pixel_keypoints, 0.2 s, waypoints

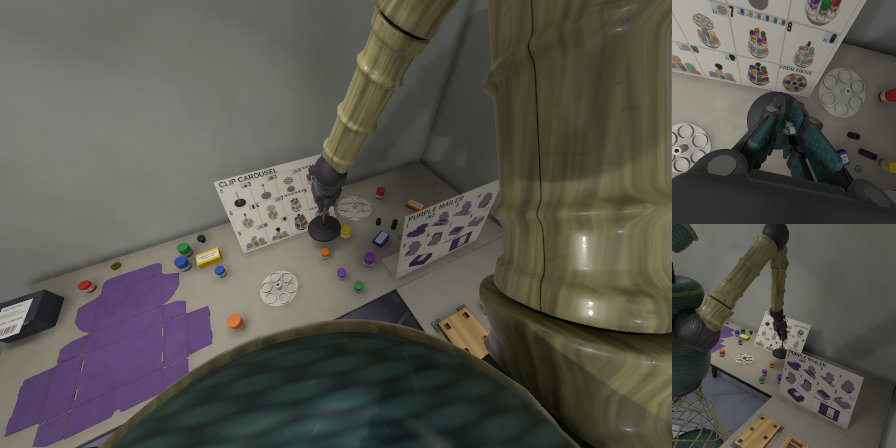R -48 -72 795, -15 28 95, 94 -26 22, 10. Base. Camera 781, 0 -65 -76

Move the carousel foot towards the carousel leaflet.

R474456472470478476475476474 B500500500
